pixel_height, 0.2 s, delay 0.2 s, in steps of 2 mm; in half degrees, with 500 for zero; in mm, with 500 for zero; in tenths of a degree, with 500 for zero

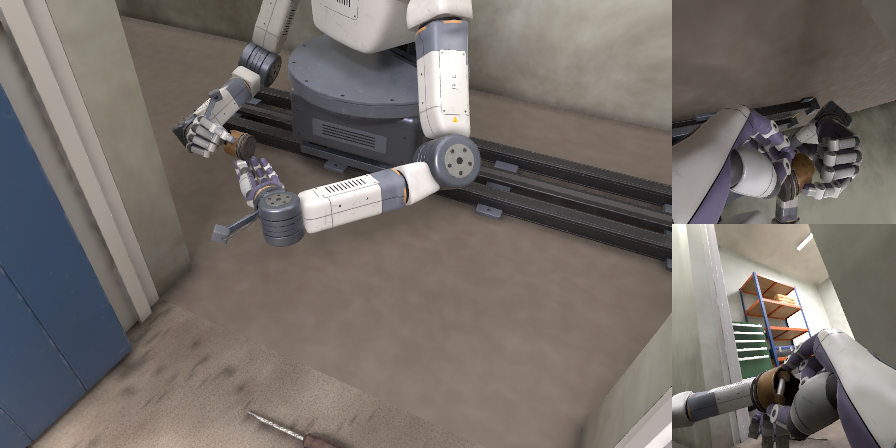R -197 510 807, 84 7 -54, -32 -74 -59, 20, tips 12 22 123, 16 70 125, 6 45 63, -10 43 56, -22 42 51. L -186 530 772, -44 -39 81, 1 -90 -43, 0, tips 17 -52 116, 21 -58 123, 5 -65 124, -12 -65 120, -28 -64 109. Base. Camera 746, 0 67 74, 100 -1 0

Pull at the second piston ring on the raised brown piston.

R235142118500500500485t506541483i505463483m500500500r500500500l501499501 L239160108500500500500t500508505i499504500m500504500r499499501l501506500 B500500500
